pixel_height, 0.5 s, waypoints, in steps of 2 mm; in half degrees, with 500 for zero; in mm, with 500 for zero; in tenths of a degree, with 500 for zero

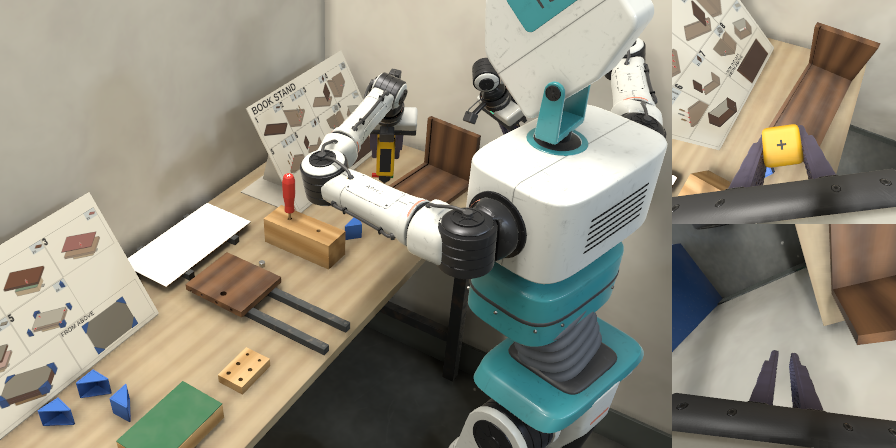R 465 993 1688, 45 87 21, -43 0 90, 19. L 120 938 1568, 4 87 50, 100 0 -7, 42. Base. Camera 1947, 0 59 81, 100 0 0

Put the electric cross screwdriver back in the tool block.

R517145477500499500500 L385152502501501500490 B500500500
